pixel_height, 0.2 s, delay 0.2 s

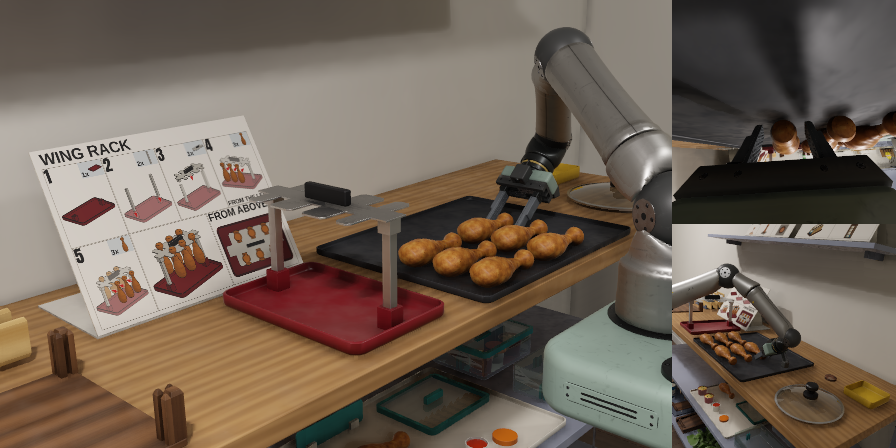R 332 491 1636, -53 65 -55, 72 0 -70, 58. Camera 514, -1 29 96, 100 3 0

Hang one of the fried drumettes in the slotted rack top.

R505220023500500500460
